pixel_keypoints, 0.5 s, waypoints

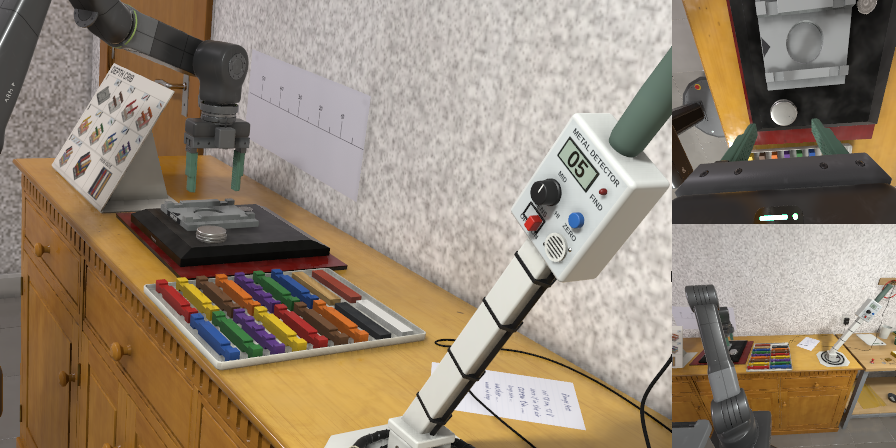R -227 -74 1690, -11 96 27, 86 -5 51, 78. Base. Camera 559, 10 -96 -27

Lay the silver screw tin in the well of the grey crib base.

R381391504352486505401483504 B500500500
